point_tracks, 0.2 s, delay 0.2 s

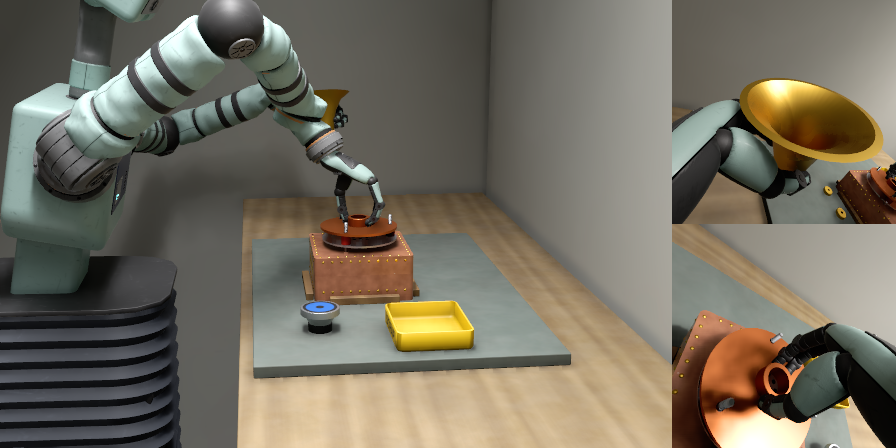R 37 -10 1596, 1 97 25, 92 9 -38, 29, tips 12 19 104, 21 60 105, 6 60 105. L -20 -211 1979, 9 53 -84, -100 3 -8, 28, tips 13 -19 104, 20 -58 106, 6 -59 105. Base. Camera 1363, -1 -97 -25
0: (356.8, 145.5, 1.567)
1: (343.6, 215.6, 1.606)
2: (370.9, 218.0, 1.587)
3: (0.012, 0.019, 0.104)
4: (0.021, 0.060, 0.105)
5: (0.006, 0.060, 0.105)
10: (320.8, 96.2, 2.080)
11: (313.6, 121.0, 1.977)
12: (336.7, 120.4, 1.981)
13: (0.013, -0.019, 0.104)
14: (0.020, -0.058, 0.106)
15: (0.006, -0.059, 0.105)
base: (0.000, 0.000, 0.000)

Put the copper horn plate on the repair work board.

0: (356.5, 136.6, 1.563)
1: (347.5, 207.4, 1.599)
2: (366.5, 209.1, 1.586)
3: (0.013, 0.032, 0.101)
4: (0.019, 0.051, 0.103)
5: (0.006, 0.053, 0.103)
10: (320.7, 96.1, 2.080)
11: (317.1, 120.8, 1.978)
12: (333.1, 120.4, 1.981)
13: (0.014, -0.032, 0.101)
14: (0.019, -0.052, 0.104)
15: (0.005, -0.054, 0.103)
